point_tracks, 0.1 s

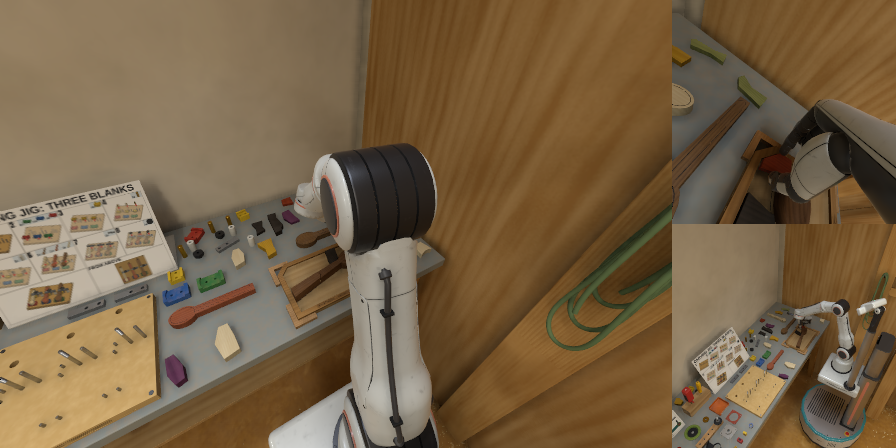R 60 66 900, 6 73 68, 87 -36 32, 18, tips 21 38 177, 21 92 178, 9 64 89, -14 61 79, -31 60 72. Base. Camera 672, 0 -75 -66
0: (352.0, 216.1, 0.818)
1: (347.6, 244.2, 0.894)
2: (357.1, 239.9, 0.906)
3: (0.021, 0.038, 0.177)
4: (0.021, 0.092, 0.178)
5: (0.009, 0.064, 0.089)
6: (-0.014, 0.061, 0.079)
7: (-0.031, 0.060, 0.072)
base: (0.000, 0.000, 0.000)

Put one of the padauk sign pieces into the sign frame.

0: (349.6, 217.6, 0.818)
1: (349.2, 244.1, 0.898)
2: (354.9, 241.2, 0.905)
3: (0.022, 0.048, 0.174)
4: (0.022, 0.082, 0.176)
5: (0.009, 0.063, 0.089)
7: (-0.031, 0.059, 0.072)
